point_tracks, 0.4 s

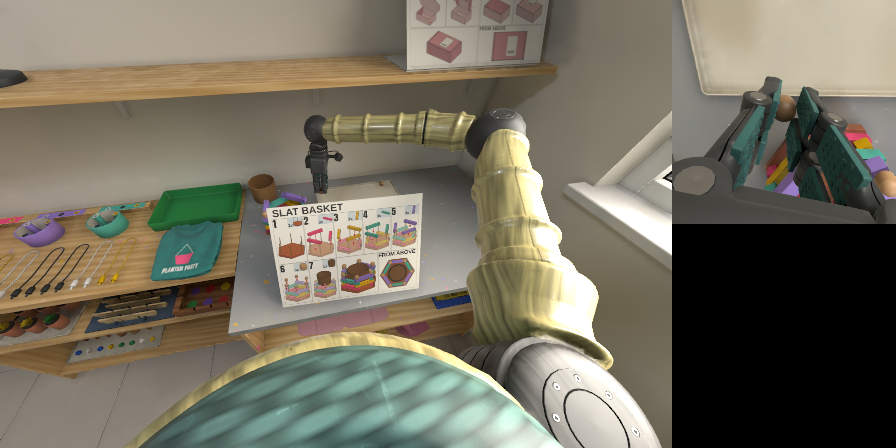R -60 -147 890, 0 68 74, -8 73 -67, 17. Base. Head -20 47. Camera 656, 0 -68 -73
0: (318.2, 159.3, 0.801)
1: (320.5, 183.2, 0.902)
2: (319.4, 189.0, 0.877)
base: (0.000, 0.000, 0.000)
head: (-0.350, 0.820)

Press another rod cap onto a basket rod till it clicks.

0: (300.7, 154.4, 0.742)
1: (305.2, 182.2, 0.836)
2: (303.6, 185.4, 0.823)
